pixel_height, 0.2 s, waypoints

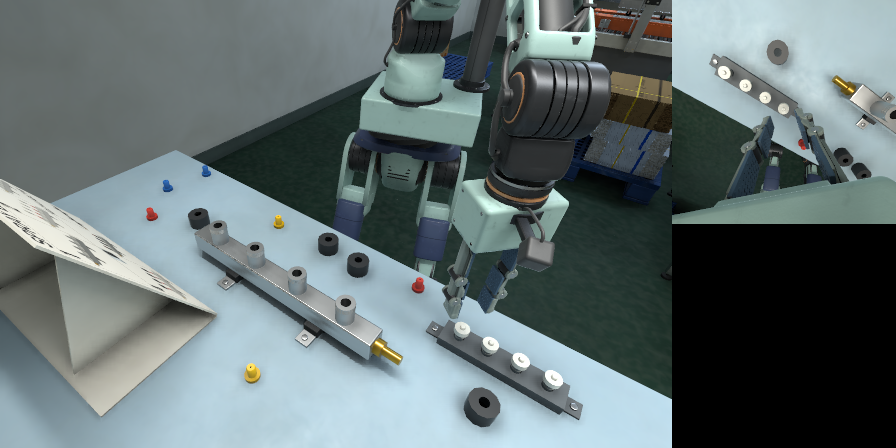R 197 400 330, 0 100 1, -98 1 -20, 40. Base. Camera 496, 2 63 77, 100 -3 0

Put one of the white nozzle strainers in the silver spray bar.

R469301092499499500500 B500500500
